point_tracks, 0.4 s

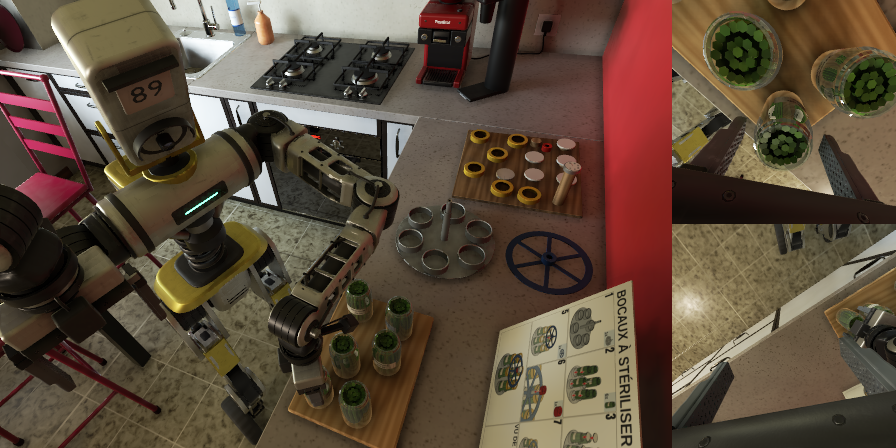R -272 145 490, 10 68 73, 69 -58 44, 110. L -41 286 750, 10 68 73, 19 70 -68, 76. Base. Camera 1725, -10 -68 -73
0: (51.6, 286.6, 0.403)
1: (59.1, 382.4, 0.461)
2: (159.0, 306.7, 0.519)
10: (302.6, 347.2, 0.663)
11: (317.1, 402.4, 0.717)
12: (309.0, 352.7, 0.783)
base: (0.000, 0.000, 0.000)

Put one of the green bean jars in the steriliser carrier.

0: (51.5, 286.6, 0.403)
1: (59.0, 382.4, 0.461)
2: (158.9, 306.7, 0.519)
10: (303.8, 350.2, 0.673)
11: (318.0, 404.6, 0.727)
12: (310.0, 355.3, 0.793)
